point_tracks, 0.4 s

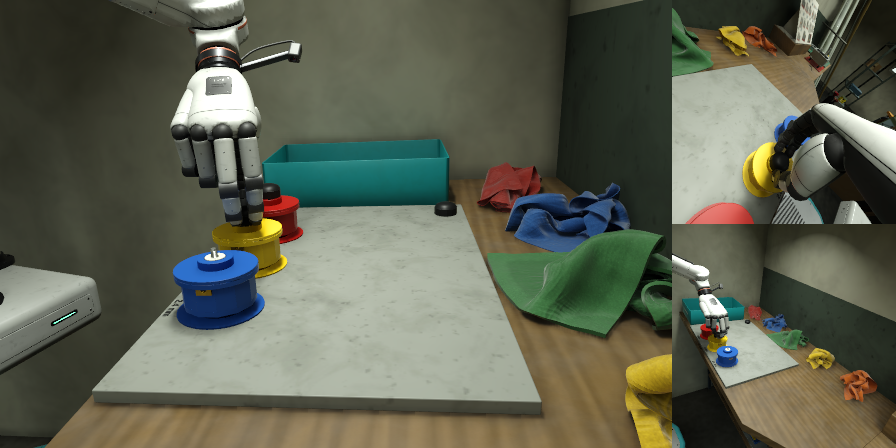R -126 -23 732, 6 95 30, 11 29 -95, 30, tips 18 39 176, 35 89 178, 8 91 177, -14 61 79, -31 60 72. Base. Camera 1095, -5 -95 -30
0: (234.7, 119.2, 0.696)
1: (245.6, 201.7, 0.755)
2: (243.8, 211.0, 0.708)
3: (0.018, 0.039, 0.176)
4: (0.035, 0.089, 0.178)
5: (0.008, 0.091, 0.177)
6: (-0.014, 0.061, 0.079)
7: (-0.031, 0.060, 0.072)
base: (0.000, 0.000, 0.000)

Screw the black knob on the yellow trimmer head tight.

0: (234.5, 119.1, 0.695)
1: (248.8, 202.9, 0.747)
2: (239.4, 209.7, 0.715)
3: (0.032, 0.065, 0.169)
4: (0.032, 0.075, 0.173)
5: (0.008, 0.080, 0.173)
7: (-0.030, 0.059, 0.073)
